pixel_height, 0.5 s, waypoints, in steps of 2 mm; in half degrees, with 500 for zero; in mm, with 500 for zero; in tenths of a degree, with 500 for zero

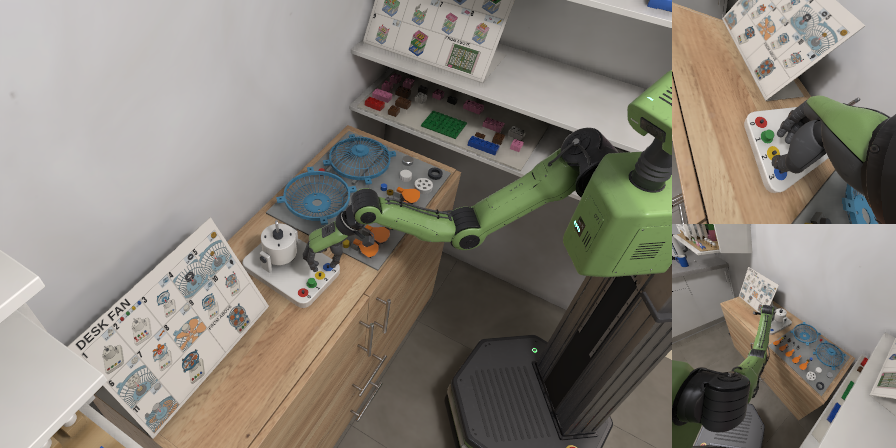R -22 1151 891, 1 100 -1, -100 1 -8, 30, tips 15 25 125, 24 71 126, 6 68 125, -10 40 66. Base. Camera 2041, 1 74 67, 100 -1 0

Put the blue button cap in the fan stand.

R352229441489568492499t500500500i500498499m500500500r500500500 B500500500
